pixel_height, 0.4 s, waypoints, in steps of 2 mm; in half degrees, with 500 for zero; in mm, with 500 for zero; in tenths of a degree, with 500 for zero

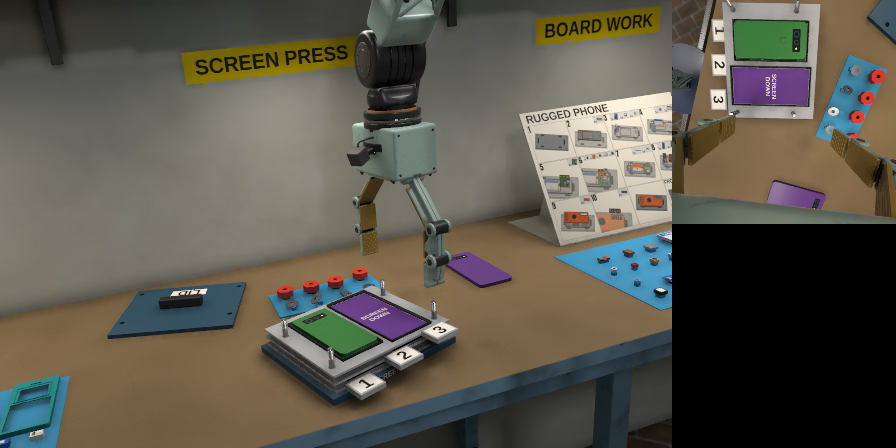R 73 386 911, -1 100 -2, -50 1 87, 171. Base. Camera 1277, -3 31 95, 100 9 0

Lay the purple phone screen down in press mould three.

R447255431501511498500 B500500500
